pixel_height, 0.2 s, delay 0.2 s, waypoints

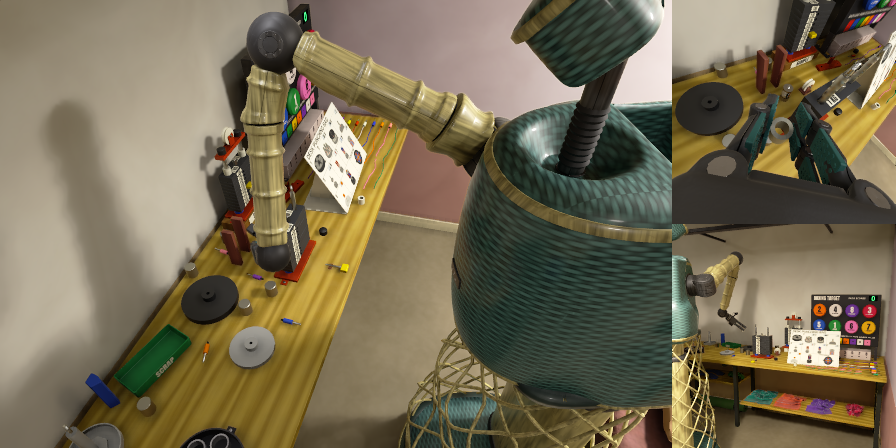R -279 931 894, -31 63 72, 92 0 40, 26. Base. Camera 1194, -5 69 72, 100 7 0

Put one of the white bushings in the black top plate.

R268207340500499501474 B500500501
